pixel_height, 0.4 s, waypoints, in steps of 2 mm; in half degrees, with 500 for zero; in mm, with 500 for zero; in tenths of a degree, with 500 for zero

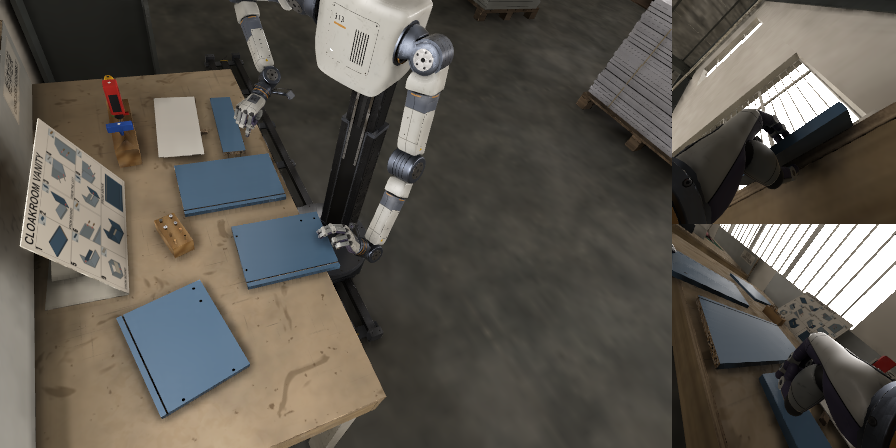R -161 975 1190, -18 88 -44, -33 -47 -82, 0, tips 21 44 80, 18 48 125, 6 44 75, -10 41 66, -23 39 60. L 122 1029 787, -93 0 -36, 0 100 0, 42, tips 15 -18 124, 24 -75 125, 6 -75 125, -10 -40 66, -21 -39 60. Base. Camera 1888, 13 76 63, 99 -16 0

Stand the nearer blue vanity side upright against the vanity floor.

R246132457t501500500i500501500m500499500r500500501l500500500 L320238429500500500501t500500500i500500500m500500500r500500500l501500499 B500500500
